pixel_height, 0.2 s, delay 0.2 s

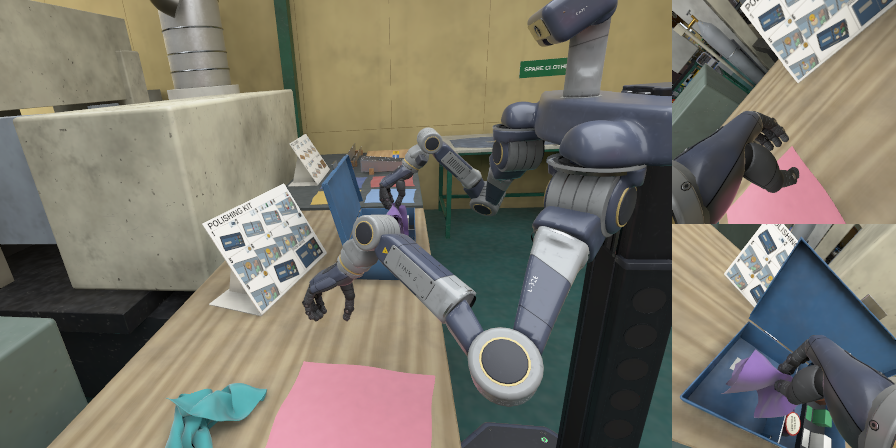R 153 400 1175, 0 100 0, -99 0 16, 0, tips 14 37 124, 21 50 126, 8 52 126, -13 48 122, -28 49 109. L -41 477 720, 0 100 -1, 90 -1 -43, 43, tips 15 -18 124, 21 -76 125, 4 -76 125, -12 -76 121, -28 -77 109. Base. Camera 603, -3 35 94, 100 8 0

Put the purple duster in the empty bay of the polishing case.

R396213181t506539479i497478489m497488493r500499500l500500500 L333312126500500500501t500501500i500500500m500500500r500500500l500500500 B500500500
